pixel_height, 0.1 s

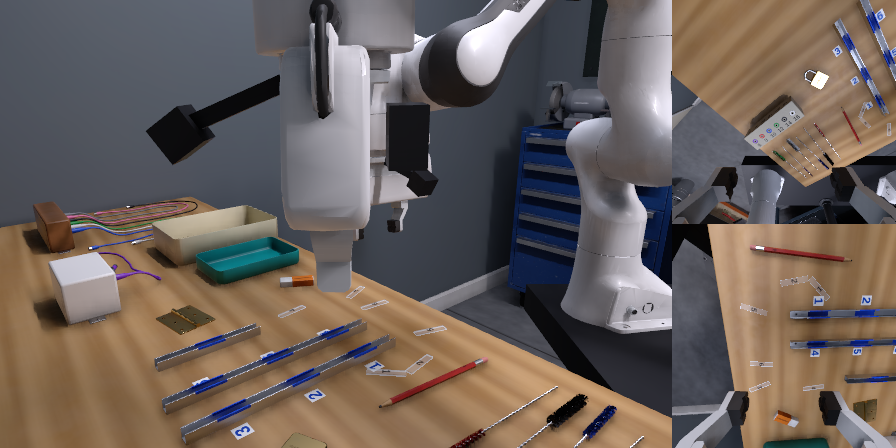R 53 202 649, 4 99 -14, -80 -5 -60, 60. L 0 95 283, 0 100 0, 5 0 100, 80. Camera 358, -1 29 96, 100 2 0

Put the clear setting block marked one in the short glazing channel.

R377241144497517499500 L337237263
